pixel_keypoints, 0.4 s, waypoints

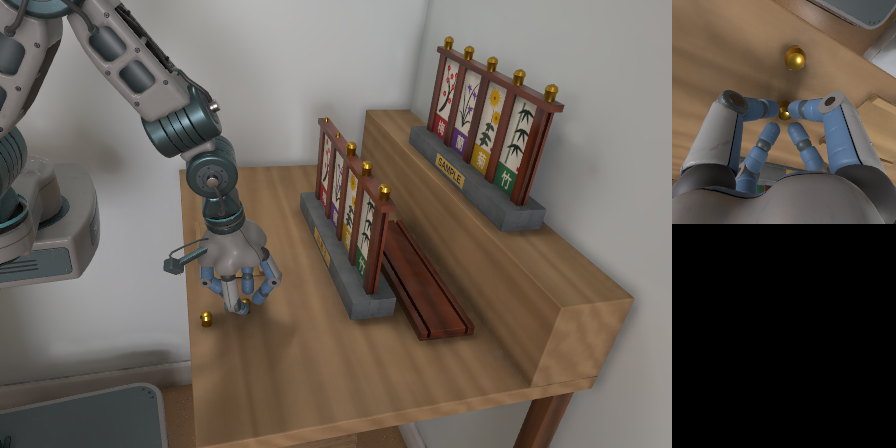R -154 123 877, 7 78 62, 6 -62 78, 23, tips 0 -22 156, 20 0 155, 0 20 155, -21 0 155. Base. Camera 595, 9 -86 -50

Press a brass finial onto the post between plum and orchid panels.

R395535507406629504411599508t500498501i502500501m500502501r498500501 B500500500
